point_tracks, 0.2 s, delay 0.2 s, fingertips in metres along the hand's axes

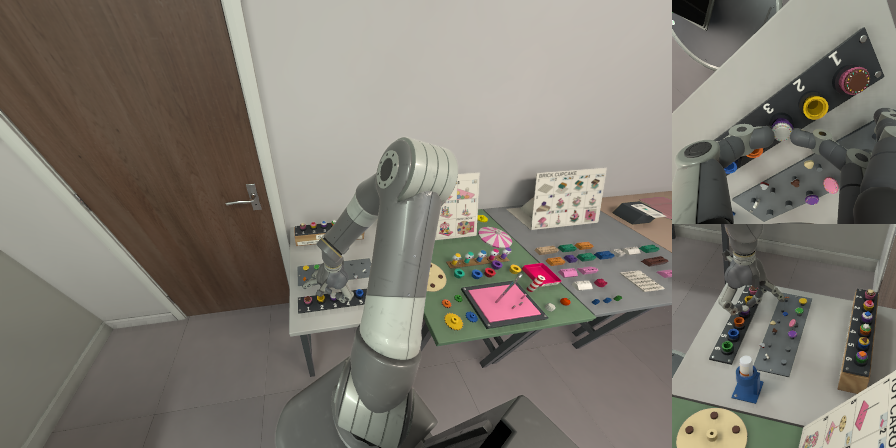R -11 279 885, 0 76 66, -85 -34 39, 18, tips 0 -24 158, 30 115 164, 0 18 160, -30 116 164. Camera 825, 0 -75 -66
0: (332.1, 275.3, 0.806)
1: (336.3, 295.9, 0.877)
2: (328.2, 291.4, 0.892)
3 thumb: (0.000, -0.024, 0.158)
4 index: (0.030, 0.115, 0.164)
5 middle: (0.000, 0.018, 0.160)
6 ring: (-0.030, 0.116, 0.164)

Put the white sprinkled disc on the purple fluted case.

0: (332.3, 273.7, 0.799)
1: (337.4, 295.1, 0.868)
2: (327.6, 289.7, 0.886)
3 thumb: (0.000, -0.027, 0.158)
4 index: (0.030, 0.120, 0.161)
5 middle: (0.000, 0.023, 0.160)
6 ring: (-0.030, 0.121, 0.160)
